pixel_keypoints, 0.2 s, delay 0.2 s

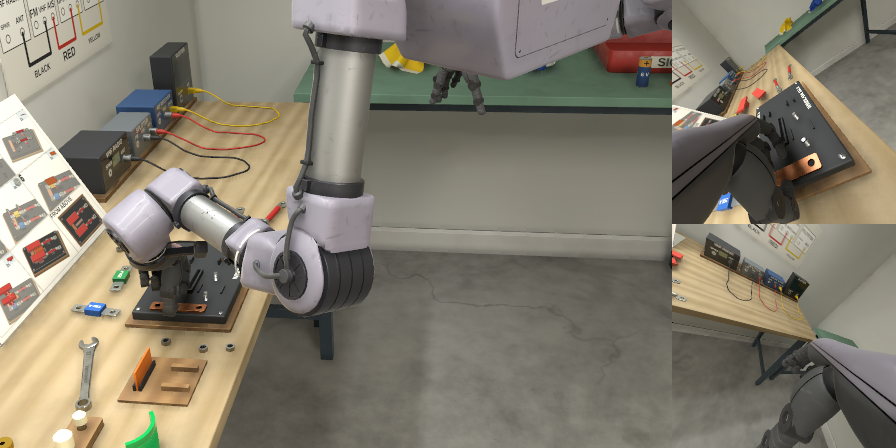R 258 -255 1658, 3 89 46, -71 -30 64, 96, tips 15 -12 123, 26 105 124, 5 106 125, -16 106 122, -40 102 103. L -252 127 1242, 3 89 45, 4 45 -89, 16, tips 15 -25 109, 23 -68 109, 5 -43 74, -11 -40 66, -27 -37 60. Base. Camera 704, -3 -89 -46

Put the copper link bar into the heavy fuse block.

L331524502339634501343613504t500500500i500501500m500500500r500500500l500500500 B500500500
